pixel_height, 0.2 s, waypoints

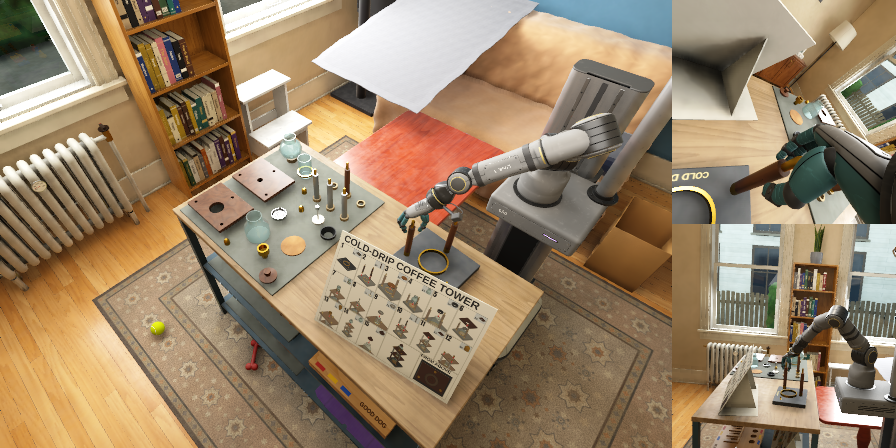R 222 911 773, 0 100 0, -100 0 4, 31, tips 13 18 104, 18 61 105, 4 62 106. Base. Camera 1063, -1 75 66, 100 1 0

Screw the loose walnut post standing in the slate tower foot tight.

R411228153500452500500t500500500i500500500m500500500 B500500500
